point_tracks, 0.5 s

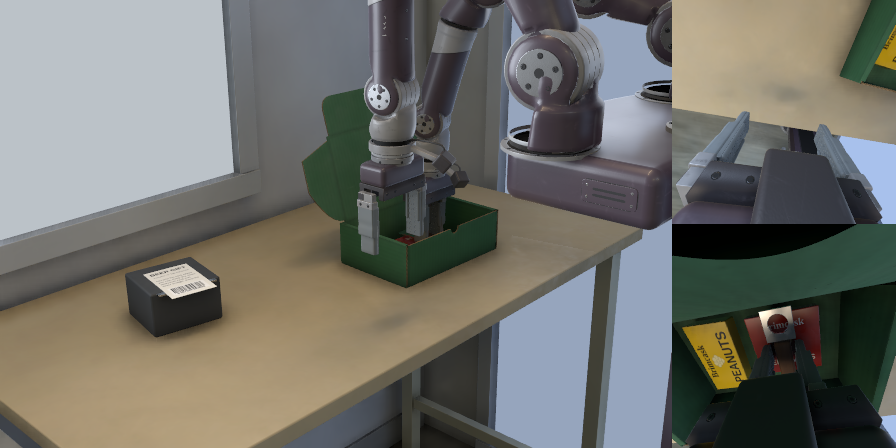R 177 19 1692, 2 94 35, 73 -26 64, 32. L 88 18 1364, 3 94 35, 70 -27 66, 94. Base. Camera 1426, -3 -94 -35
0: (428.6, 172.9, 1.650)
1: (418.7, 236.5, 1.675)
2: (436.7, 229.4, 1.708)
10: (391.4, 159.9, 1.322)
11: (415.8, 224.9, 1.401)
12: (366.9, 245.3, 1.326)
base: (0.000, 0.000, 0.000)

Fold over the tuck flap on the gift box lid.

0: (439.2, 134.7, 1.621)
1: (422.0, 202.7, 1.633)
2: (453.6, 190.9, 1.692)
10: (391.7, 159.9, 1.322)
11: (416.0, 224.9, 1.401)
12: (367.1, 245.3, 1.326)
